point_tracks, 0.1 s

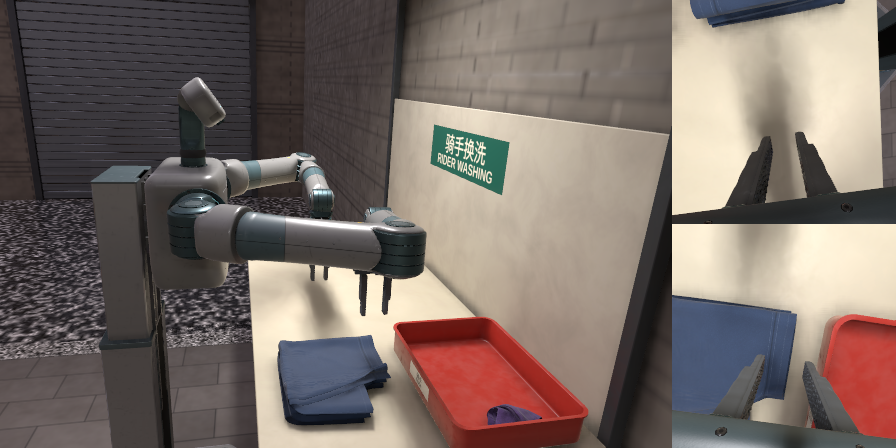R 105 239 1310, -3 96 28, 98 -3 20, 52. L -56 172 1553, -4 96 29, -98 2 -20, 32. Base. Camera 775, 4 -96 -29
0: (375.3, 268.7, 1.276)
1: (360.3, 309.6, 1.302)
2: (385.2, 308.0, 1.317)
10: (319.2, 240.7, 1.518)
11: (310.3, 275.4, 1.548)
12: (325.8, 274.8, 1.558)
base: (0.000, 0.000, 0.000)

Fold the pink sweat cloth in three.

0: (355.5, 266.5, 1.310)
1: (342.2, 306.3, 1.337)
2: (364.9, 304.8, 1.351)
10: (317.2, 240.9, 1.529)
11: (308.3, 275.3, 1.559)
12: (323.7, 274.6, 1.569)
